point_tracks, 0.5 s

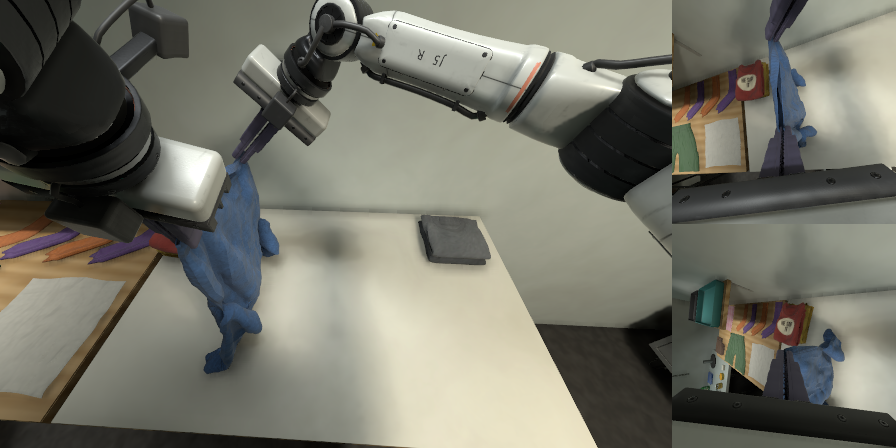R -168 -128 445, -68 37 63, 72 51 47, 3. L -183 14 303, -23 36 91, 96 22 16, 3. Base. Head 3 46. Camera 567, 0 -70 -72
0: (277.6, 107.9, 0.370)
1: (236.2, 147.7, 0.440)
2: (247.7, 156.1, 0.451)
10: (137.7, 186.9, 0.195)
11: (195.4, 236.5, 0.305)
12: (175.9, 232.5, 0.301)
base: (0.000, 0.000, 0.000)
head: (0.050, 0.798)

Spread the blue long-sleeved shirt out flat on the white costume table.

0: (309.4, 133.3, 0.400)
1: (274.4, 174.7, 0.478)
2: (286.6, 181.2, 0.488)
10: (232.3, 234.3, 0.233)
11: (255.1, 264.7, 0.343)
12: (240.4, 262.1, 0.340)
